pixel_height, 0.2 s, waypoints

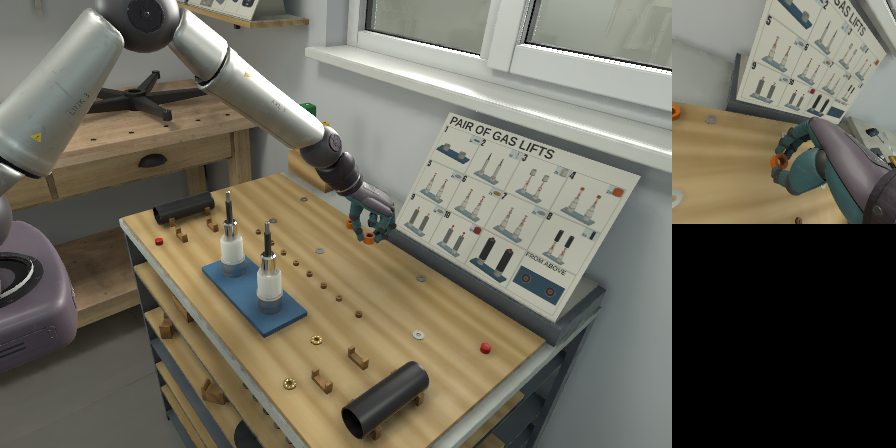R 96 514 807, 0 100 1, 98 0 18, 17, tips 15 29 124, 24 61 125, 6 61 125, -10 43 56, -22 42 51. Base. Camera 629, 2 52 85, 100 -5 0

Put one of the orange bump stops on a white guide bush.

R329211191500487500484t501514496i499492498m499492497r500501499l500500500 B500500500
